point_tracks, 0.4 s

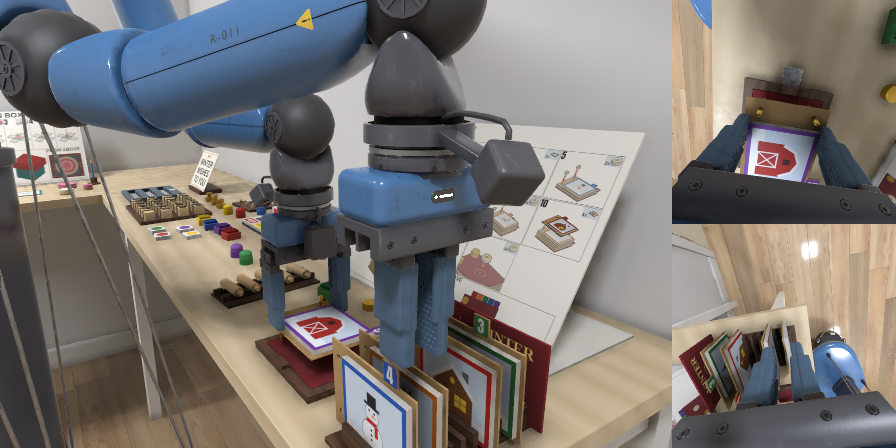R 55 81 350, 2 97 26, -86 15 -49, 19. L -34 104 612, 2 96 27, 85 -16 49, 77. Base. Camera 317, -2 -97 -26
0: (416.2, 169.6, 0.319)
1: (433.1, 330.3, 0.360)
2: (390.2, 344.8, 0.341)
10: (303.6, 213.5, 0.580)
11: (340.9, 297.9, 0.636)
12: (271.8, 317.0, 0.588)
base: (0.000, 0.000, 0.000)

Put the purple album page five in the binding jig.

0: (416.4, 169.6, 0.319)
1: (433.3, 330.4, 0.360)
2: (390.4, 344.8, 0.341)
10: (304.2, 221.0, 0.582)
11: (340.4, 304.7, 0.637)
12: (273.8, 323.7, 0.591)
